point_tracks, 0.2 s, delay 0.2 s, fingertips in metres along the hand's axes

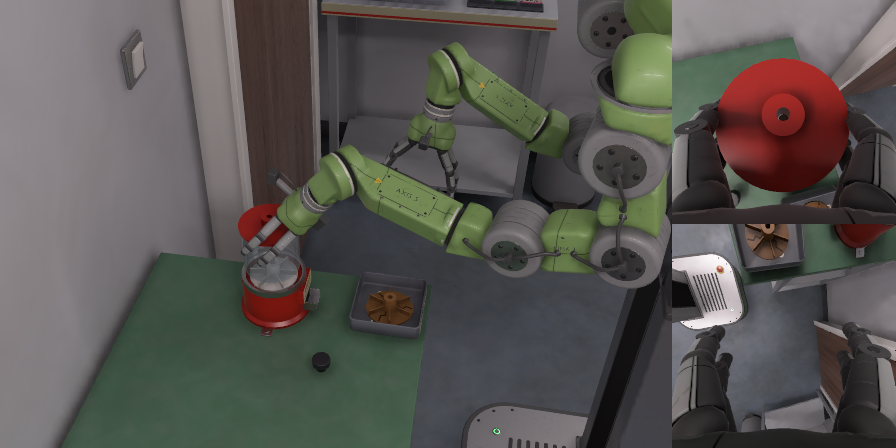R 169 -91 1677, -19 81 55, -93 -33 15, 126, tips 18 -74 147, 18 74 147, -18 74 147, -18 -74 147. L -122 21 1559, -55 43 72, 44 -58 68, 116, tips 19 65 147, 18 -67 147, -18 -60 147, -18 58 148. Base. Camera 1212, -1 -76 -65
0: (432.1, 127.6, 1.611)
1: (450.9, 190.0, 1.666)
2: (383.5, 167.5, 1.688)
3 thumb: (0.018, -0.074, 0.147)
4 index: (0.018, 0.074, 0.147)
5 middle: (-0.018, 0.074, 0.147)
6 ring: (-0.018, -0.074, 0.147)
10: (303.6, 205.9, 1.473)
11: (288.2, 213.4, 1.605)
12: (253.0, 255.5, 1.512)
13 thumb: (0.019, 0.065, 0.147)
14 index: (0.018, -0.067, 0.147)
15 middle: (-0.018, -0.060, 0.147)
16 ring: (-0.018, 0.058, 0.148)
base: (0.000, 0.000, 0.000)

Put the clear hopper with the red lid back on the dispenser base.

0: (432.1, 127.6, 1.611)
1: (450.9, 190.0, 1.666)
2: (383.6, 167.5, 1.688)
10: (305.1, 217.5, 1.489)
11: (287.9, 226.1, 1.617)
12: (256.9, 263.8, 1.534)
13 thumb: (0.019, 0.056, 0.149)
14 index: (0.018, -0.055, 0.150)
15 middle: (-0.018, -0.047, 0.149)
16 ring: (-0.018, 0.047, 0.149)
